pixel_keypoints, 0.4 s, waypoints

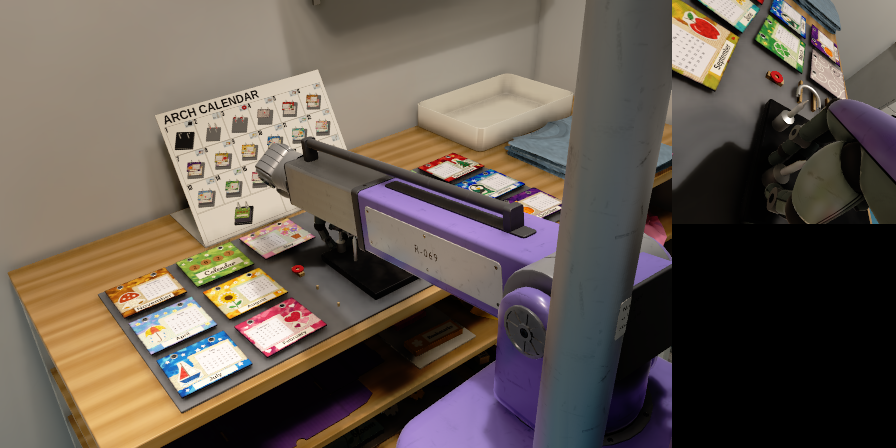R 6 34 1388, 6 86 51, 93 -23 27, 16, tips 14 34 121, 24 64 123, 6 66 123, -8 29 64, -17 31 57. Base. Camera 785, -6 -86 -51

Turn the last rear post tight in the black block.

R498445499492527498513518500t502493501i499504500m500503499r499501510l500500510 B500500500
